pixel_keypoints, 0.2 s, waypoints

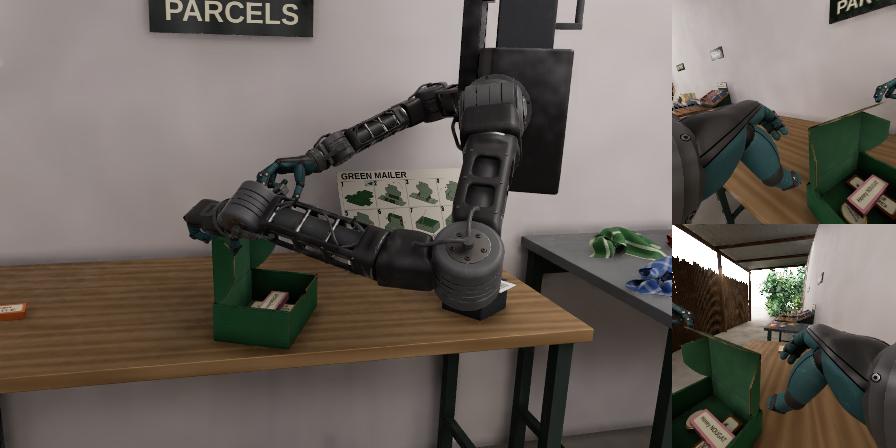R -145 -71 1630, -30 88 -38, -91 -38 -16, 62, tips 15 8 124, 24 85 125, 6 86 126, -10 41 66. L -224 29 1246, -5 57 82, 82 49 -29, 63, tips 15 -8 124, 24 -86 125, 6 -85 125, -10 -40 66. Base. Camera 597, 3 -97 -25

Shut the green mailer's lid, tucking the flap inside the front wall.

R448399511449465506423446499i500500500m500500500r500500500 L360473496388541499363504504i500500500m500500500r500500500 B500500500
